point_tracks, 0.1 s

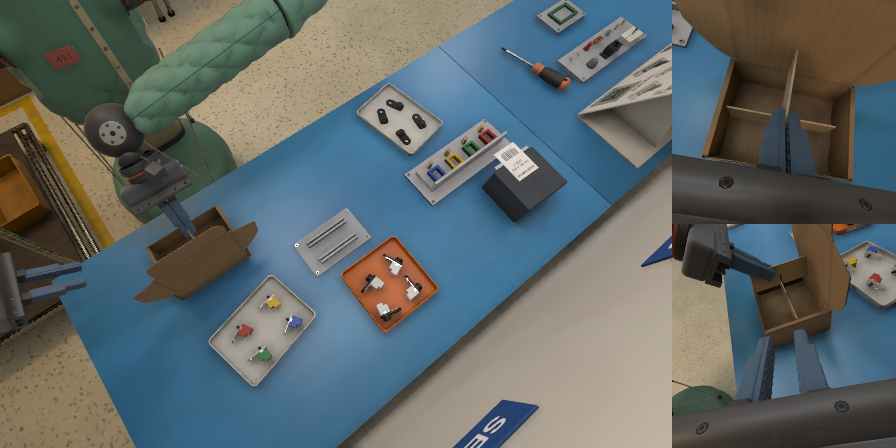R -440 87 638, 75 -19 63, 47 83 -31, 20. L -285 9 728, 39 79 47, -81 54 -24, 1. Base. Camera 1692, 3 -36 -93
0: (-21.8, 297.0, 0.563)
1: (71.1, 264.6, 0.645)
2: (77.1, 285.4, 0.632)
10: (147.6, 174.8, 0.672)
11: (181.6, 230.9, 0.726)
12: (191.5, 224.9, 0.731)
base: (0.000, 0.000, 0.000)

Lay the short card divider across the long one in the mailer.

0: (-21.6, 296.9, 0.563)
1: (71.3, 264.4, 0.645)
2: (77.3, 285.2, 0.632)
10: (145.6, 177.0, 0.673)
11: (180.7, 232.5, 0.727)
12: (189.9, 226.7, 0.732)
